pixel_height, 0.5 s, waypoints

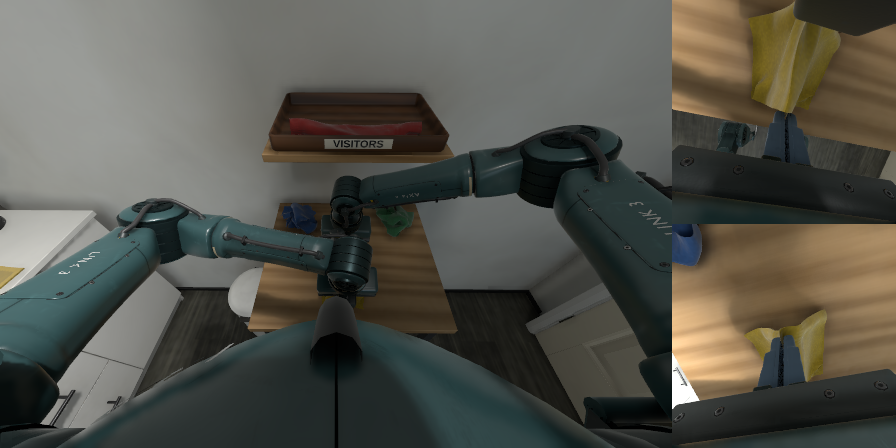R 22 489 352, 0 99 13, 100 1 -2, 2. L 21 488 227, 0 98 22, 100 0 -1, 2. Base. Head 0 48. Camera 596, 0 74 67, 100 0 0

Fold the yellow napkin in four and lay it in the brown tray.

R349238165504517504499 L341285165507518503501 B500500500 E501500
